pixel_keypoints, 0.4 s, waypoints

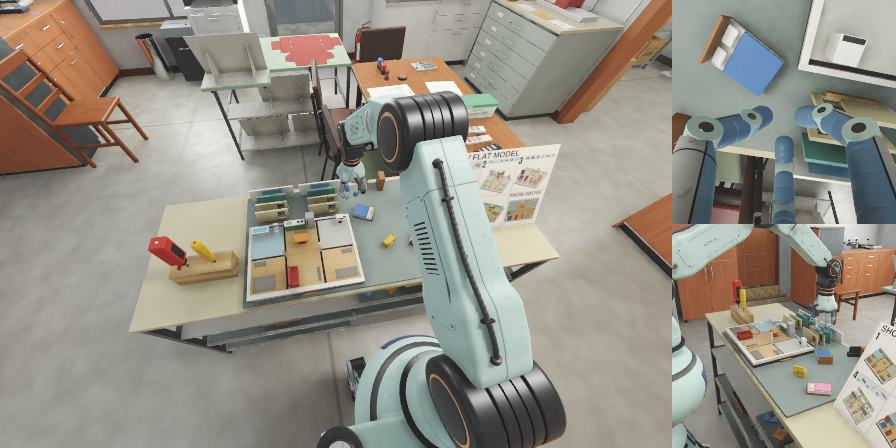R 51 -117 868, 2 56 83, -99 -13 11, 24, tips 0 -20 147, 17 10 147, -17 10 146. Base. Camera 774, 0 -56 -83

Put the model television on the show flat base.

R530392576533431566520427570t500500500i500500500m500500500 B500500500
